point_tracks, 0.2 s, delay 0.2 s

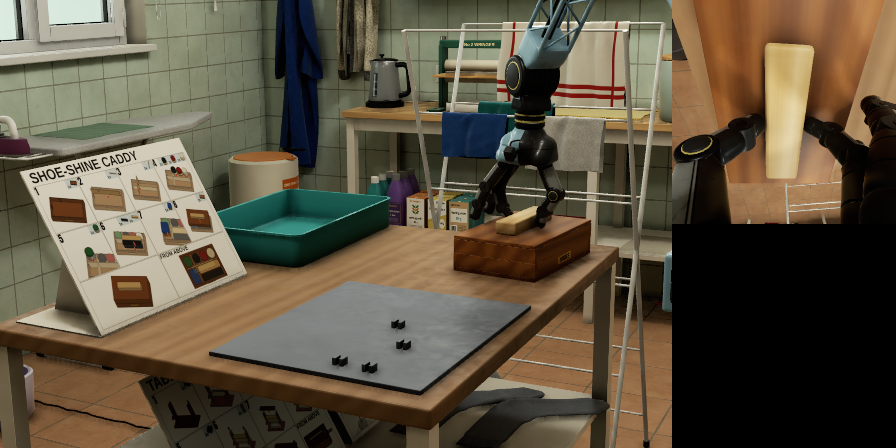R 378 -19 2101, 0 97 25, -81 -15 56, 42, tips 0 -33 176, 30 95 176, 0 32 178, -30 95 176. Base. Camera 1408, -2 -98 -22
0: (527.0, 154.2, 2.071)
1: (538.2, 215.6, 2.083)
2: (510.0, 211.2, 2.118)
3: (0.000, -0.033, 0.176)
4: (0.030, 0.095, 0.176)
5: (0.000, 0.032, 0.178)
6: (-0.030, 0.095, 0.176)
base: (0.000, 0.000, 0.000)

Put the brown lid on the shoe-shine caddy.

0: (532.1, 125.7, 2.046)
1: (547.9, 188.6, 2.053)
2: (510.5, 183.4, 2.098)
3: (0.000, -0.044, 0.176)
4: (0.030, 0.112, 0.168)
5: (0.000, 0.043, 0.178)
6: (-0.030, 0.112, 0.167)
